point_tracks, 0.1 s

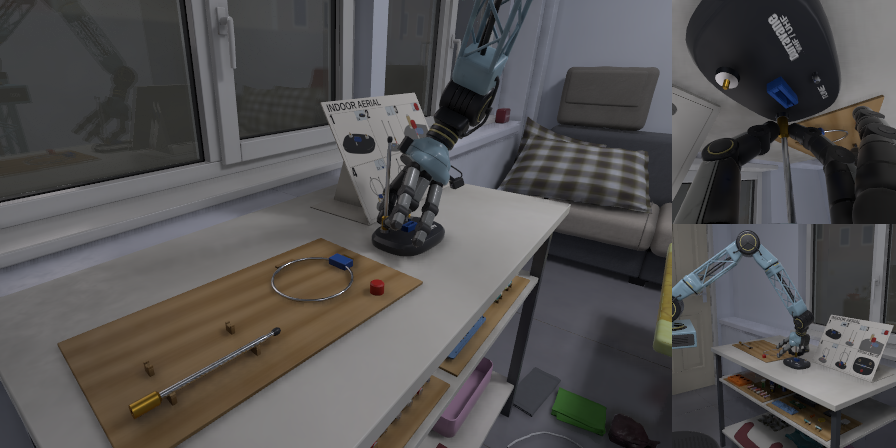R 108 -15 809, -55 83 10, 23 26 -94, 8, tips 0 -17 175, 30 98 175, 0 14 177, -30 108 170. Camera 352, 0 -92 -38
0: (421.0, 166.1, 0.797)
1: (385.3, 214.0, 0.822)
2: (390.2, 217.3, 0.796)
3: (0.000, -0.017, 0.175)
4: (0.030, 0.098, 0.175)
5: (0.000, 0.014, 0.177)
6: (-0.030, 0.108, 0.170)

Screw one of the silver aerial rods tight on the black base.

0: (421.1, 165.7, 0.797)
1: (386.1, 214.2, 0.818)
2: (389.4, 216.5, 0.799)
3: (0.000, -0.018, 0.175)
4: (0.030, 0.099, 0.175)
5: (0.000, 0.013, 0.177)
6: (-0.030, 0.107, 0.171)
